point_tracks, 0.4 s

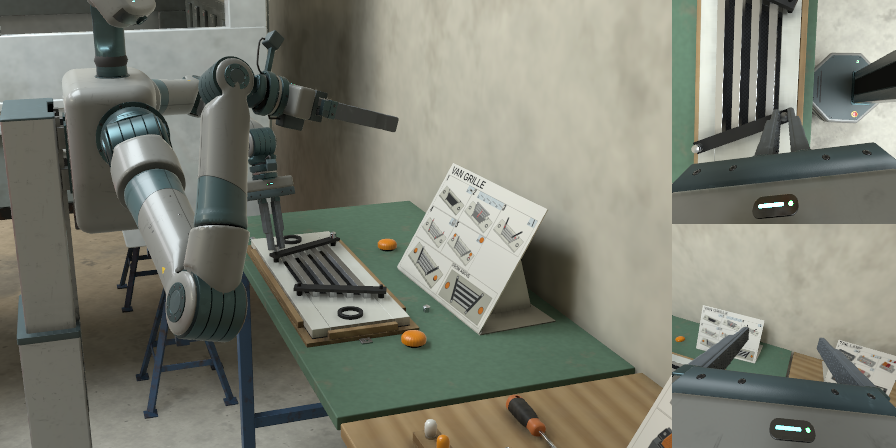R 55 -177 1493, 86 14 49, 46 23 -86, 128. L -150 52 2227, 16 99 3, -88 15 -44, 15. Base. Camera 816, -1 -95 -32
0: (304.8, 102.1, 1.433)
1: (346.8, 111.5, 1.556)
2: (390.2, 122.8, 1.429)
10: (267.3, 196.2, 2.224)
11: (268.7, 244.9, 2.220)
12: (281.4, 242.6, 2.235)
base: (0.000, 0.000, 0.000)

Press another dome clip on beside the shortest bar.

0: (305.0, 102.0, 1.434)
1: (346.9, 111.5, 1.557)
2: (390.3, 122.7, 1.429)
10: (267.2, 198.0, 2.225)
11: (270.1, 246.3, 2.223)
12: (279.8, 244.6, 2.234)
